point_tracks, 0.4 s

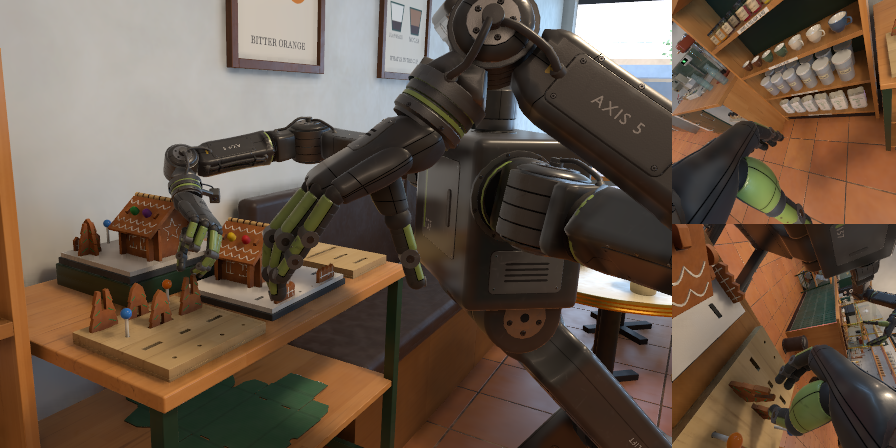R -274 80 1087, -28 93 -22, 84 13 -52, 28, tips 15 26 125, 24 68 126, 6 68 126, -10 40 66, -22 40 60. L 10 45 488, -2 97 22, 99 -1 13, 96, tips 15 12 123, 21 -106 124, 4 -106 125, -13 -107 122, -28 -104 102. Base. Camera 1236, 2 -97 -22
0: (210.3, 206.3, 1.113)
1: (180.4, 263.5, 1.099)
2: (198.4, 267.8, 1.075)
3: (0.015, 0.026, 0.125)
4: (0.024, 0.068, 0.126)
5: (0.006, 0.068, 0.126)
6: (-0.010, 0.040, 0.066)
7: (-0.022, 0.040, 0.060)
10: (351.2, 132.4, 0.462)
11: (413.9, 274.6, 0.496)
12: (278.0, 277.4, 0.480)
13: (0.015, 0.012, 0.123)
14: (0.021, -0.106, 0.124)
15: (0.004, -0.106, 0.125)
16: (-0.013, -0.107, 0.122)
17: (-0.028, -0.104, 0.102)
base: (0.000, 0.000, 0.000)

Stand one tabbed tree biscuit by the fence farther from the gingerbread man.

0: (211.1, 221.2, 1.120)
1: (183.3, 278.5, 1.103)
2: (195.8, 282.0, 1.085)
3: (0.015, 0.033, 0.125)
4: (0.024, 0.058, 0.126)
5: (0.006, 0.060, 0.126)
7: (-0.021, 0.040, 0.060)
10: (350.9, 132.5, 0.462)
11: (413.7, 274.8, 0.496)
12: (277.7, 277.5, 0.480)
